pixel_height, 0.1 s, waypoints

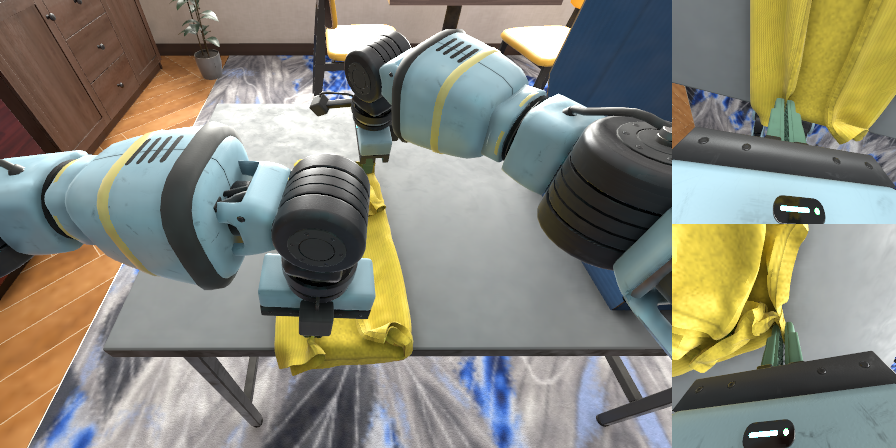R 58 394 495, 0 97 23, -7 -23 97, 5. L -28 393 174, -9 100 0, 100 9 0, 2. Base. Head 0 49. Camera 421, 0 75 66, 100 0 0

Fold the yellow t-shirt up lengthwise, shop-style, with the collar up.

R366163027500500500498 L314326027500500500501 B500500500 E500501
